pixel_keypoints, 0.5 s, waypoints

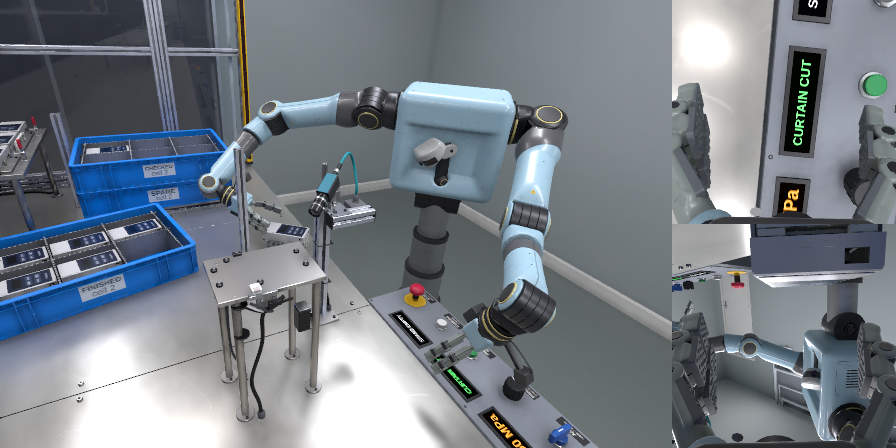R -196 -14 1231, 89 46 3, 21 -45 87, 100. L 245 267 803, -28 58 76, 86 -20 47, 104. Camera 1486, 5 -88 -47

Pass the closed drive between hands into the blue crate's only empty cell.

R407470513 L649658501636674501594706501
